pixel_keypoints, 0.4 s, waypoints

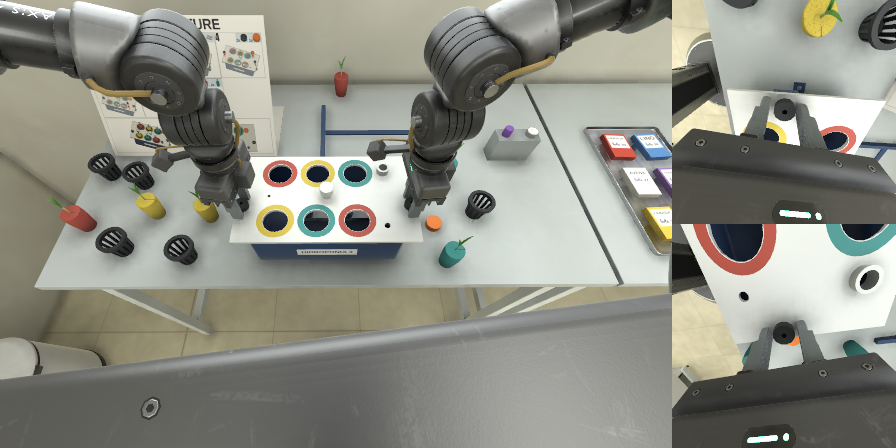R 148 -42 581, 0 49 87, -9 -87 49, 35. L -185 -39 579, 0 49 87, 15 -86 49, 35. Base. Camera 1445, 0 -49 -87

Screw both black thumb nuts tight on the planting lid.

R591405500587476512561458490 L384406500396456494413482507 B500500500
